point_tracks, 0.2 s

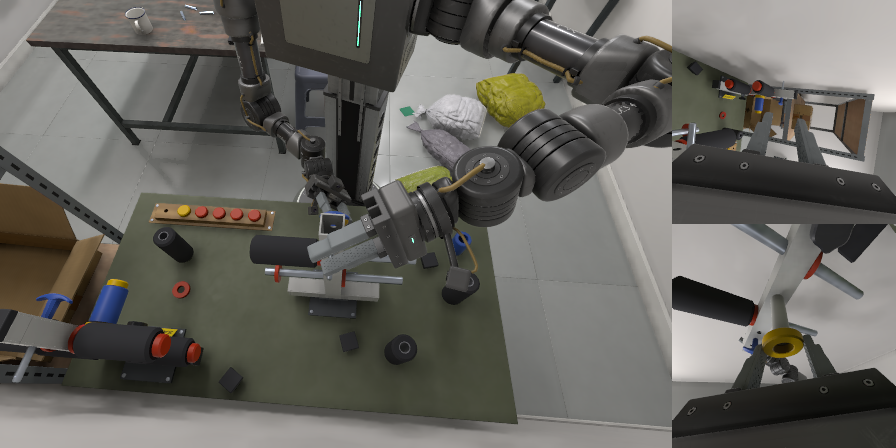R 4 -19 744, 25 62 -74, 76 34 55, 51. L -14 44 397, -90 41 12, -34 -52 -78, 32. Base. Camera 884, 0 -45 -89
0: (324.7, 187.6, 0.833)
1: (324.6, 209.4, 0.724)
2: (347.8, 220.2, 0.763)
10: (413.7, 218.1, 0.382)
11: (316.1, 248.3, 0.377)
12: (331.5, 266.4, 0.417)
base: (0.000, 0.000, 0.000)

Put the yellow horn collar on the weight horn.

0: (323.9, 195.8, 0.821)
1: (325.2, 220.0, 0.715)
2: (345.7, 229.2, 0.749)
10: (413.7, 218.5, 0.382)
11: (316.1, 248.6, 0.377)
12: (331.5, 266.7, 0.417)
